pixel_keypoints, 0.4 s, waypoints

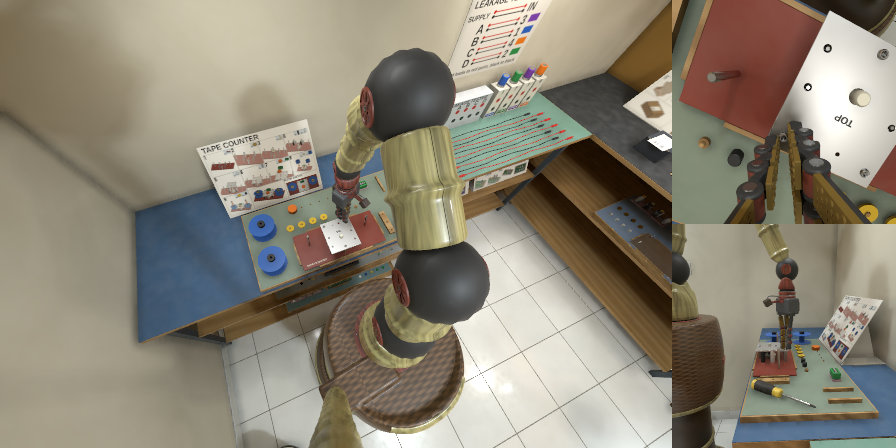R 32 -31 968, 0 49 87, -64 67 -38, 8. Camera 1728, 0 -49 -87

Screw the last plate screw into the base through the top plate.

R511459501511486495507486507
